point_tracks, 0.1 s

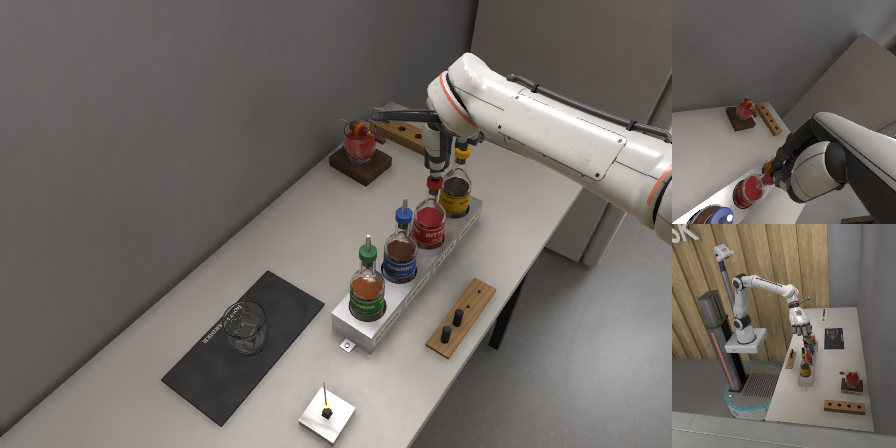R 179 -105 967, 5 62 78, 16 -77 61, 2, tips 22 55 175, 33 77 178, 8 81 177, -14 61 79, -31 59 72. Base. Camera 916, -3 -67 -74
0: (443.1, 110.5, 0.874)
1: (435.5, 168.1, 0.960)
2: (436.1, 159.3, 0.974)
3: (0.022, 0.055, 0.175)
4: (0.033, 0.077, 0.178)
5: (0.008, 0.081, 0.177)
6: (-0.014, 0.061, 0.079)
7: (-0.031, 0.059, 0.072)
base: (0.000, 0.000, 0.000)

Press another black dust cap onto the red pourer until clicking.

0: (443.3, 110.8, 0.874)
1: (435.7, 168.0, 0.961)
2: (436.2, 160.0, 0.973)
3: (0.023, 0.063, 0.173)
4: (0.032, 0.073, 0.177)
5: (0.008, 0.076, 0.176)
6: (-0.015, 0.061, 0.080)
7: (-0.030, 0.059, 0.073)
